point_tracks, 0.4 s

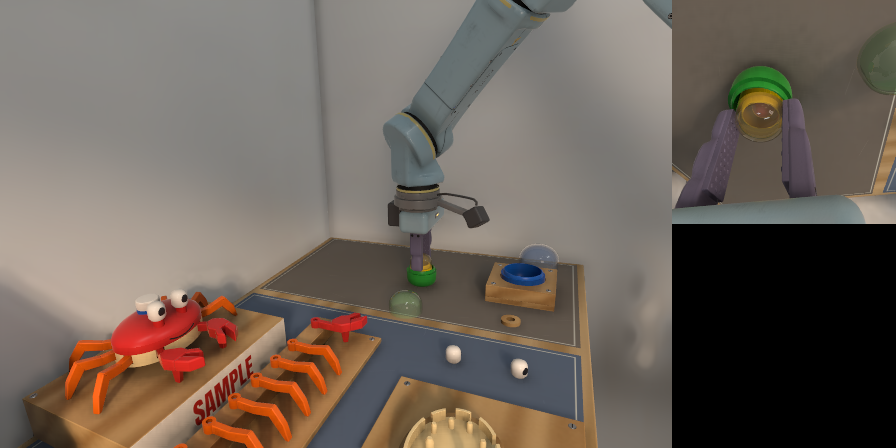R 128 58 671, 6 96 29, -46 28 -84, 33. Camera 303, -6 -95 -29
0: (416.7, 184.8, 0.637)
1: (422.1, 254.6, 0.693)
2: (412.0, 266.7, 0.649)

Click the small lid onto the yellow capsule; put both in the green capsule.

0: (416.7, 186.8, 0.638)
1: (423.4, 254.7, 0.701)
2: (410.5, 270.4, 0.644)
